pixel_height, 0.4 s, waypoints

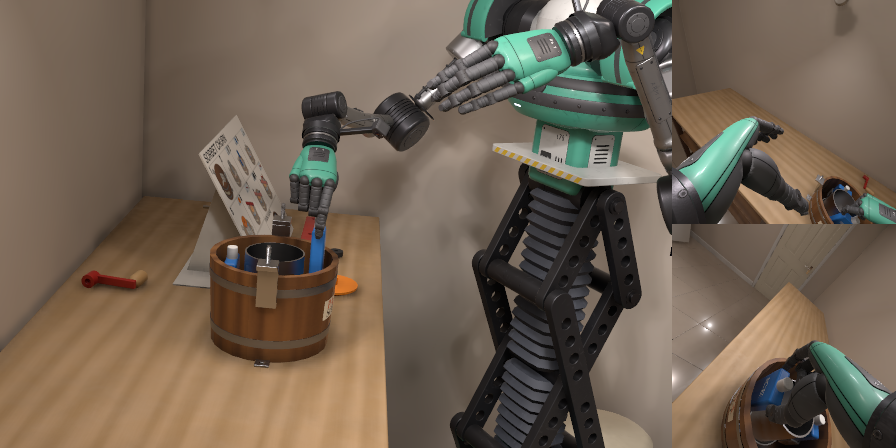R 10 444 1433, -1 99 -14, -4 -14 -99, 37, tips 16 9 125, 16 79 126, 6 45 63, -10 43 56, -22 42 50. L 179 158 1184, -63 63 45, 62 6 78, 96, tips 15 12 123, 21 -106 124, 4 -106 125, -13 -107 122, -28 -104 102. Base. Camera 645, 2 29 96, 100 -8 0

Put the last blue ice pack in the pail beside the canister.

R319231193501500500485t500520498i502481497m500500500r500500500l500500500 L460085488 B500500500
